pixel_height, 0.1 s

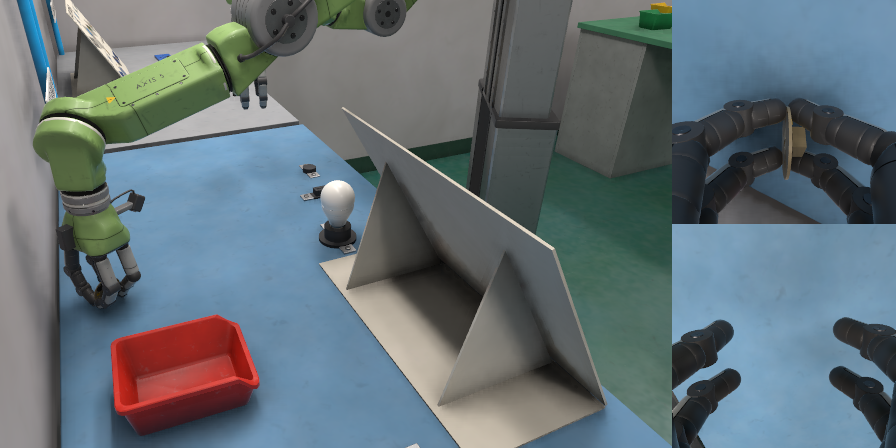R -179 348 1148, 0 100 0, 23 0 -97, 64, tips 19 -40 147, 18 40 147, -18 40 146, -18 -39 146. L -342 500 654, -3 100 -1, 85 2 -52, 0, tips 18 9 142, 18 -6 141, -18 -8 142, -18 7 141. Base. Camera 515, 0 50 87, 100 0 0

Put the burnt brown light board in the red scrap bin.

R251095167500500500501i500500500m500501500r500500500 L106289023500500500521t500510505i500486506m500486506r500514506 B500500500
